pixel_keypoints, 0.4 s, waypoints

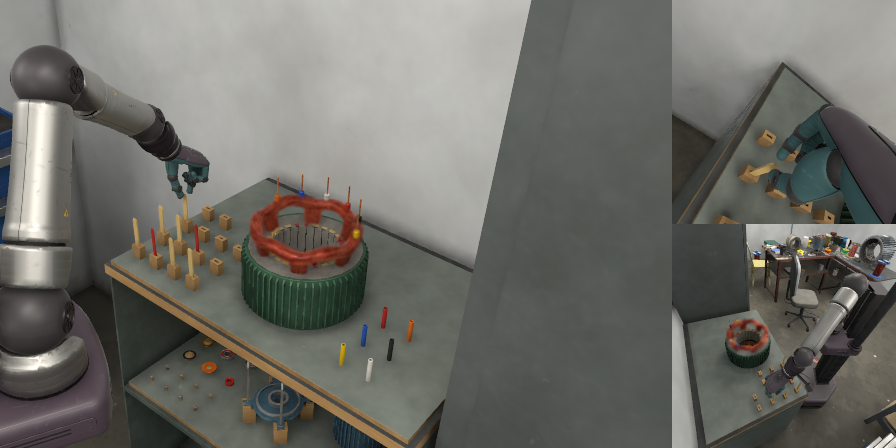R -337 -75 1622, -8 84 54, 59 -40 71, 4, tips 15 33 124, 15 61 126, 7 43 74, -10 40 66, -21 39 59. Base. Camera 951, 7 -84 -54

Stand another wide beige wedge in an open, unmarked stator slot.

R349385505347458506352455503t500508500i502491500m500500500r500500500l500500500
